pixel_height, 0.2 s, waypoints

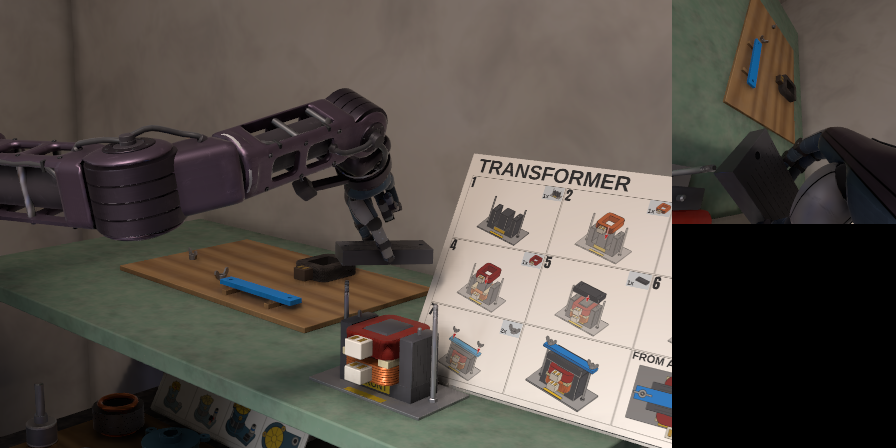R 60 293 1186, 40 91 7, -17 0 98, 44, tips 13 11 105, 21 68 106, 6 68 105, -9 36 47, -18 35 42. Base. Camera 454, 0 22 98, 100 -1 0

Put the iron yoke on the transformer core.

R379243164500500500485t502533490i498482497m499482495r501499501l501499501 B498487449
